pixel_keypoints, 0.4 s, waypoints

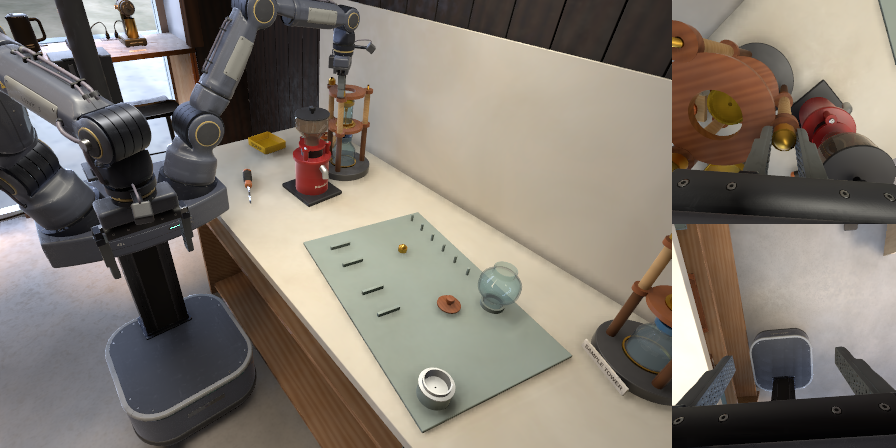R -310 55 679, -4 80 60, -80 33 -50, 110. L 18 -445 1347, -5 80 60, -14 59 -80, 25. Base. Camera 781, 4 -80 -60

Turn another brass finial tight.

R300458500 L506246500503303510507302490 B500500500
